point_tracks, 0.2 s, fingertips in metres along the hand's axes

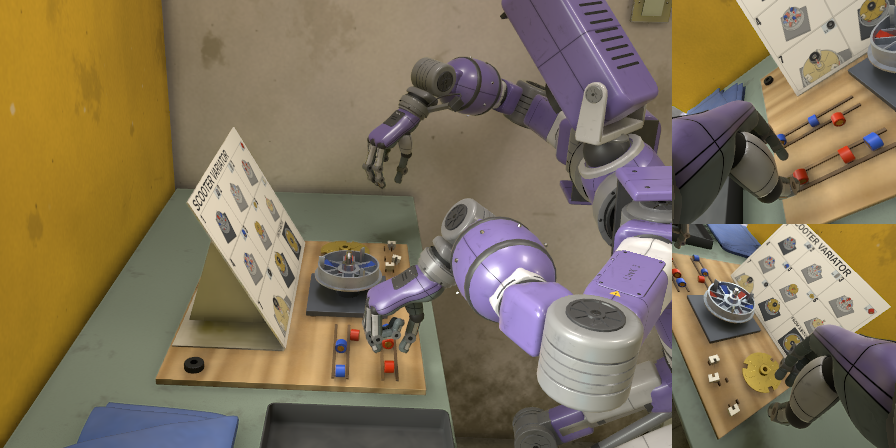R 108 -92 1451, -2 92 40, -87 18 -46, 29, tips 15 25 124, 23 69 126, 6 69 125, -10 40 66. L 81 180 1073, -2 91 40, 100 0 5, 14, tips 15 -26 124, 15 -67 125, 6 -44 74, -10 -40 66. Base. Camera 657, 2 -92 -40
0: (391.3, 120.2, 1.403)
1: (398.1, 176.0, 1.463)
2: (378.2, 179.6, 1.440)
3 thumb: (0.015, 0.025, 0.124)
4 index: (0.023, 0.069, 0.126)
5 middle: (0.006, 0.069, 0.125)
6 ring: (-0.010, 0.040, 0.066)
10: (393.6, 272.3, 1.025)
11: (400.4, 343.1, 1.074)
12: (378.1, 343.3, 1.072)
13 thumb: (0.015, -0.026, 0.124)
14 index: (0.015, -0.067, 0.125)
15 middle: (0.006, -0.044, 0.074)
16 ring: (-0.010, -0.040, 0.066)
base: (0.000, 0.000, 0.000)

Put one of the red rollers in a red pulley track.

0: (392.8, 122.7, 1.417)
1: (399.6, 177.7, 1.476)
2: (379.7, 181.3, 1.455)
6 ring: (-0.010, 0.041, 0.065)
10: (393.3, 272.1, 1.025)
11: (400.2, 343.0, 1.074)
12: (377.9, 343.2, 1.072)
